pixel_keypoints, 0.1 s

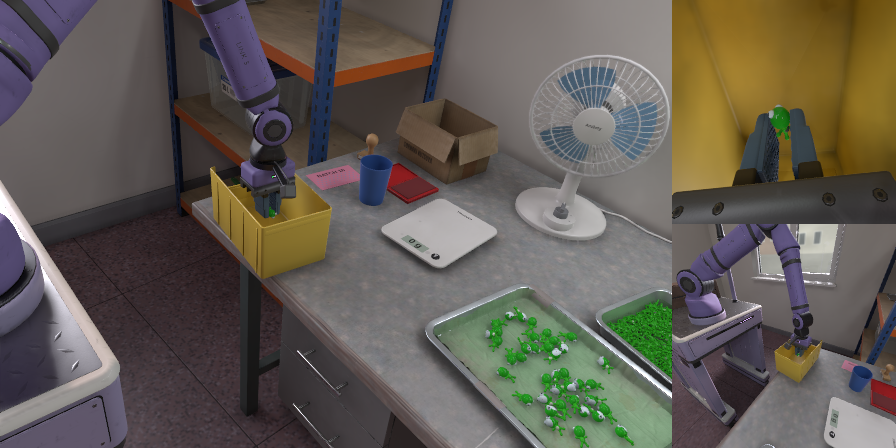R -138 -34 1195, -8 82 56, -79 29 -54, 14. Camera 746, 9 -81 -57

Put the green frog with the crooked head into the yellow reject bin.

R431418516435491512427496519
